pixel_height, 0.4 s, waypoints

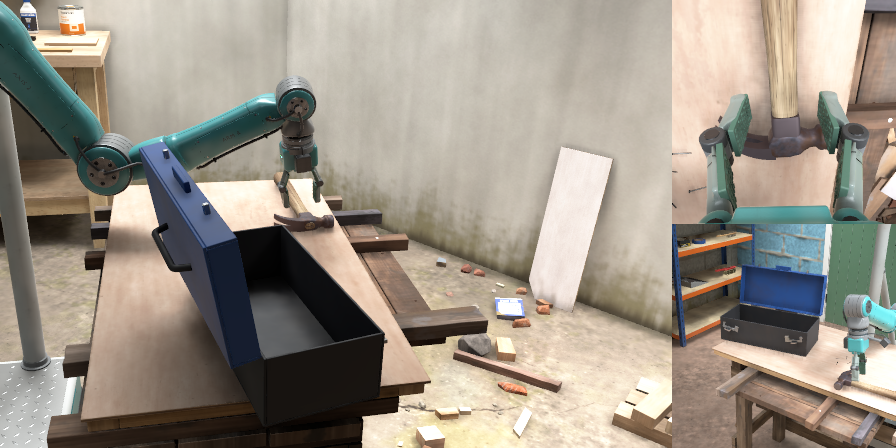R -51 547 1389, 6 98 21, 95 -12 27, 56. Camera 627, 2 40 92, 100 -5 0

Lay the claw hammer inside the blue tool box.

R300209048500499503500
